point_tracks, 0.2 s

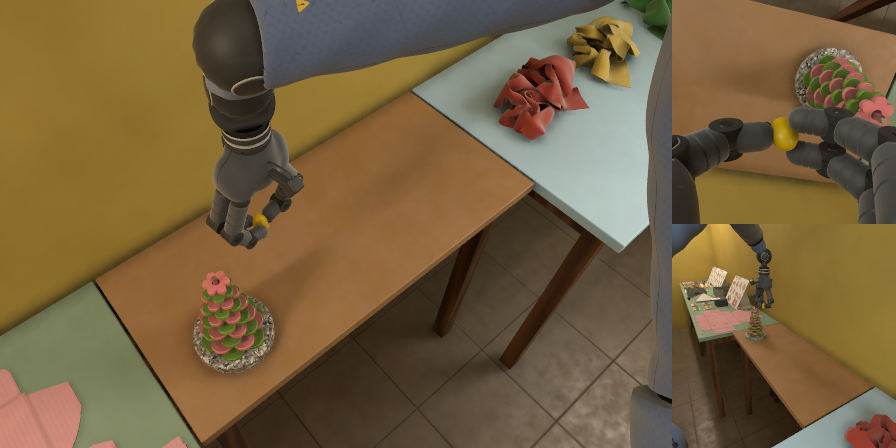R -113 1 812, -2 60 80, -68 58 -45, 9, tips 0 -19 158, 15 13 160, -15 13 160. Base. Camera 893, 0 -58 -82
0: (251.6, 169.2, 0.716)
1: (267.0, 218.0, 0.819)
2: (252.6, 229.2, 0.805)
3: (0.000, -0.019, 0.158)
4: (0.015, 0.013, 0.160)
5: (-0.015, 0.013, 0.160)
base: (0.000, 0.000, 0.000)

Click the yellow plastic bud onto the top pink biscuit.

0: (223.4, 175.9, 0.674)
1: (240.5, 228.9, 0.774)
2: (229.8, 237.1, 0.764)
3: (0.000, -0.009, 0.152)
4: (0.015, 0.003, 0.155)
5: (-0.015, 0.002, 0.155)
